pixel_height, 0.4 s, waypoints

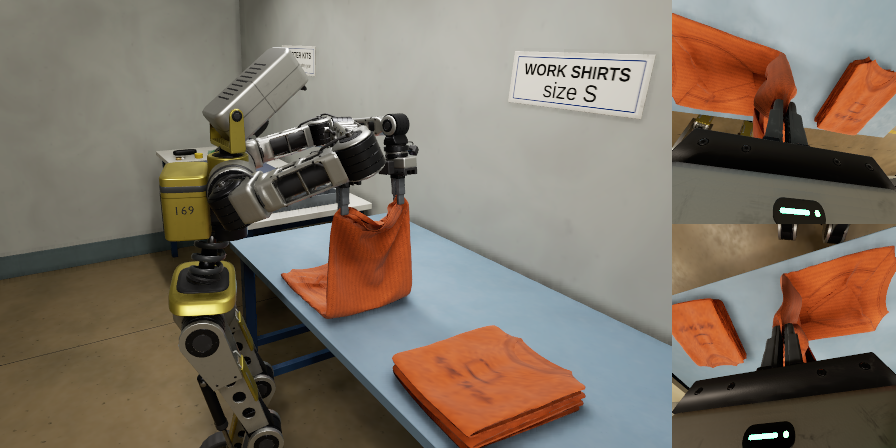R 27 404 1221, 4 100 -7, -49 9 87, 5. L 186 405 1323, 9 98 -15, 56 -18 -81, 5. Base. Camera 724, 1 34 94, 100 -2 0

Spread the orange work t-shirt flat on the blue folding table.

R342212320499508499497 L402203319500509500502 B500500539
